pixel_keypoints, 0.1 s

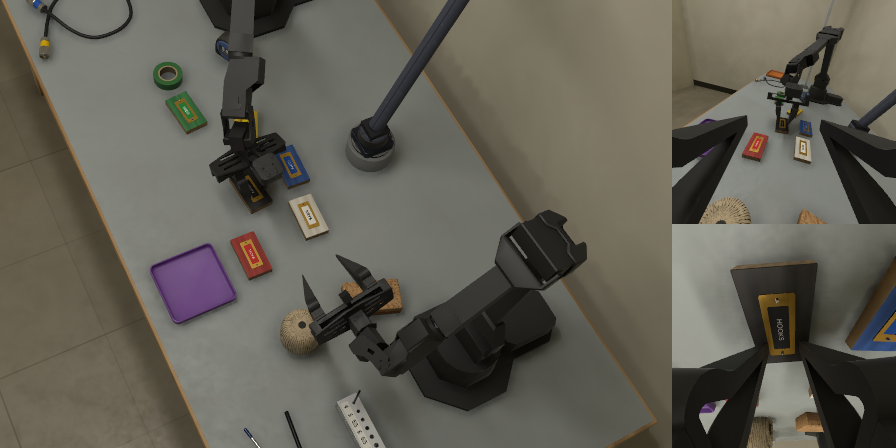R -160 -66 1801, 11 70 71, 83 -45 32, 28. L -21 81 1538, -53 -70 49, 84 -51 18, 66. Camera 1603, 11 -46 -88

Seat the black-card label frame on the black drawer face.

R409380498407458497432439499 L524648500508550500465589500
